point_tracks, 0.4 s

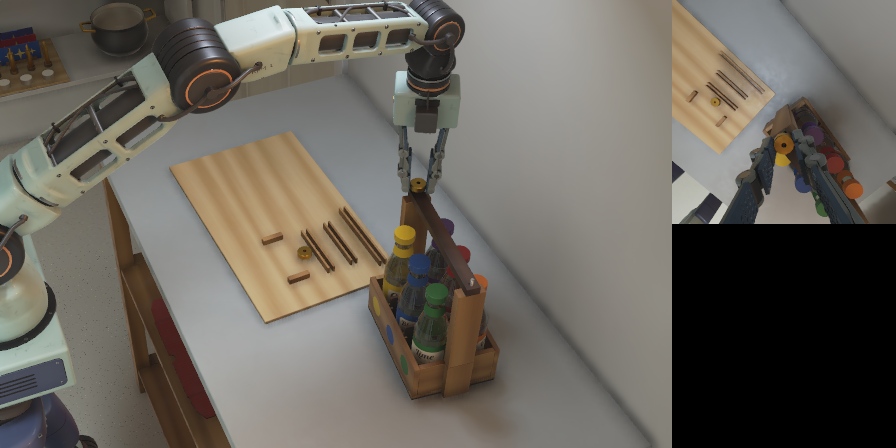R 131 -72 1605, -2 73 68, 100 6 -4, 25. Base. Camera 1309, 3 -73 -68
0: (423.8, 116.1, 1.523)
1: (403.4, 176.3, 1.606)
2: (432.3, 178.0, 1.604)
base: (0.000, 0.000, 0.000)

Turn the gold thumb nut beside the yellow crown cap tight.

0: (424.1, 115.2, 1.523)
1: (413.7, 172.8, 1.611)
2: (422.1, 179.5, 1.599)
